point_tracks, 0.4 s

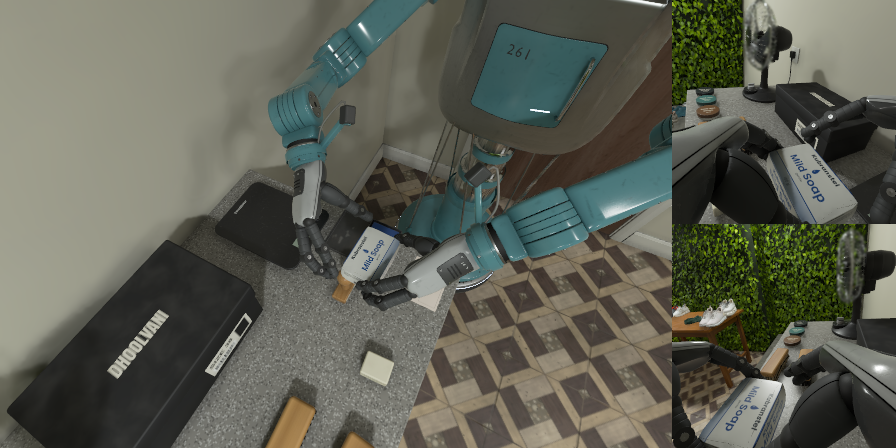R 21 28 523, 66 68 32, -52 72 -46, 96, tips 15 -12 123, 21 106 124, 4 106 125. L 75 61 515, -54 -1 84, 60 -71 38, 88, tips 15 4 125, 21 -99 125, 4 -99 126. Camera 1512, -3 -55 -84
0: (294.8, 187.1, 0.484)
1: (365.3, 214.8, 0.549)
2: (328.7, 269.8, 0.496)
3: (0.015, -0.012, 0.123)
4: (0.021, 0.106, 0.124)
5: (0.004, 0.106, 0.125)
10: (446.3, 271.9, 0.414)
11: (400.7, 236.7, 0.536)
12: (363.3, 288.9, 0.495)
13: (0.015, 0.004, 0.125)
14: (0.021, -0.099, 0.125)
15: (0.004, -0.099, 0.126)

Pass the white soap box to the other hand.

0: (307.0, 198.0, 0.489)
1: (374.9, 225.0, 0.554)
2: (340.6, 278.9, 0.502)
3: (0.015, -0.007, 0.124)
4: (0.021, 0.099, 0.126)
5: (0.004, 0.100, 0.125)
10: (446.7, 271.6, 0.414)
11: (398.5, 239.7, 0.532)
12: (366.1, 284.8, 0.497)
13: (0.015, -0.021, 0.127)
14: (0.020, -0.078, 0.127)
15: (0.004, -0.089, 0.126)
